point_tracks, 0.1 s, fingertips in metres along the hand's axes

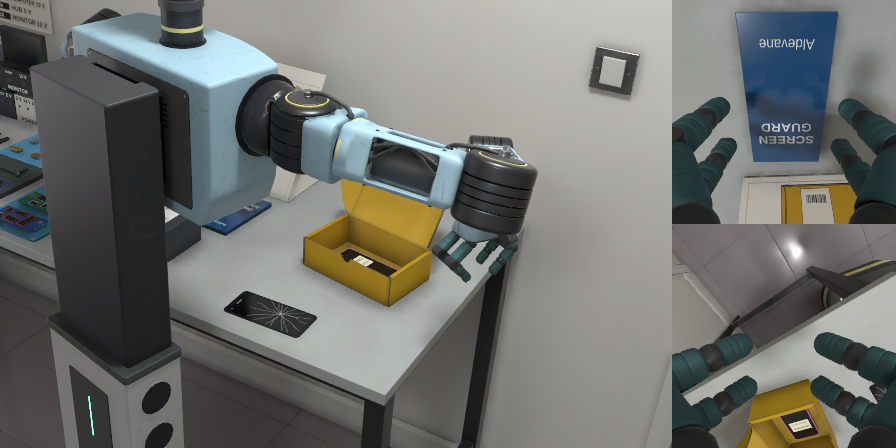R 232 86 1526, -4 87 50, -89 19 -42, 39, tips 19 -28 112, 19 27 112, -19 27 112, -19 -28 112. L -220 -72 1966, -5 86 50, -83 -31 46, 81, tips 19 49 131, 19 -49 131, -19 -48 131, -19 48 131. Base. Camera 986, 5 -87 -50
0: (480.1, 211.6, 1.466)
1: (485.4, 269.6, 1.538)
2: (457.0, 277.2, 1.513)
3 thumb: (0.019, -0.028, 0.112)
4 index: (0.019, 0.027, 0.112)
5 middle: (-0.019, 0.027, 0.112)
6 ring: (-0.019, -0.028, 0.112)
10: (234.0, 140.2, 1.906)
11: (216.7, 183.4, 1.989)
12: (252.6, 197.1, 1.943)
13 thumb: (0.019, 0.049, 0.131)
14 index: (0.019, -0.049, 0.131)
15 middle: (-0.019, -0.048, 0.131)
16 ring: (-0.019, 0.048, 0.131)
base: (0.000, 0.000, 0.000)

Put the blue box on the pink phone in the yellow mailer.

0: (480.0, 211.6, 1.466)
1: (485.4, 269.6, 1.538)
2: (456.9, 277.1, 1.513)
5 middle: (-0.019, 0.028, 0.112)
6 ring: (-0.019, -0.027, 0.112)
10: (233.1, 144.8, 1.910)
11: (214.8, 187.3, 1.995)
12: (252.9, 201.9, 1.946)
13 thumb: (0.019, 0.055, 0.131)
14 index: (0.019, -0.055, 0.131)
15 middle: (-0.019, -0.054, 0.131)
16 ring: (-0.019, 0.054, 0.131)
